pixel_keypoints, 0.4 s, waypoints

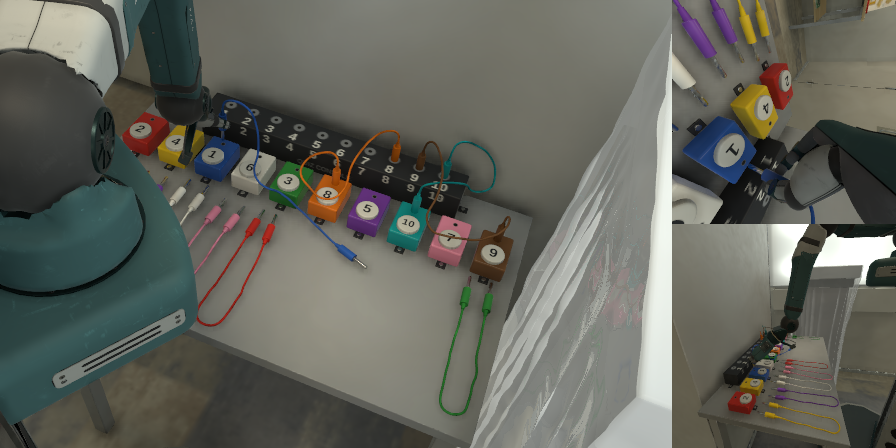R -219 -196 1262, 52 13 84, -74 -43 52, 3, tips 18 34 124, 16 58 125, 7 45 63. Base. Camera 1653, 9 -66 -75

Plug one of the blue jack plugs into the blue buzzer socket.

R336327504385351506379347503t500506498i501493498m500500500 B500500500
